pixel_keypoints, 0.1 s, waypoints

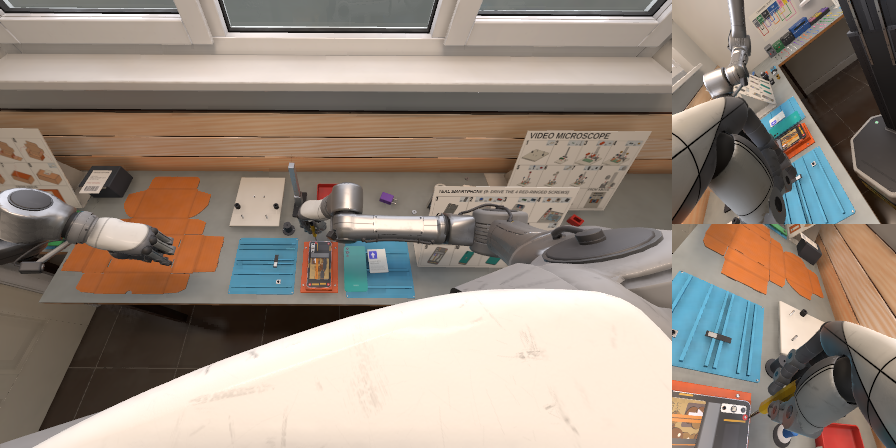R -73 17 801, 2 49 87, -92 -34 21, 4, tips 17 38 134, 26 58 135, 8 58 135, -11 38 70. L -408 88 591, 17 49 85, -98 9 15, 0, tips 23 -48 87, 19 -52 135, 6 -47 80, -11 -44 71. Base. Head -18 60. Camera 829, 0 -50 -87

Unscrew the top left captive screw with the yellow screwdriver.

R472477499479507501474506498t503517494i498491497m499489495r500500500 L284521499t500500500i499500500m500500500r500500500 B500500500 E501500
